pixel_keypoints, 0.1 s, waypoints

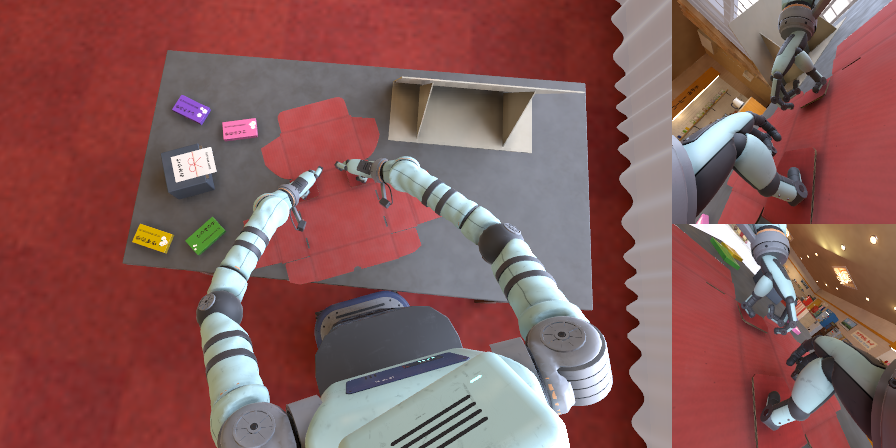R 36 -143 1145, -27 8 96, -87 -44 -21, 28, tips 14 11 91, 13 67 91, 5 37 62. L -64 -116 1142, 19 -5 98, -54 83 15, 28, tips 14 -12 91, 13 -68 91, 5 -37 62. Base. Camera 1886, -2 -21 -98

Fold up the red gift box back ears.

R525412503520432503503419502t500499499i500500500m500500500 L465435502473447501480430502t500500500i500499500m500500500 B501500500
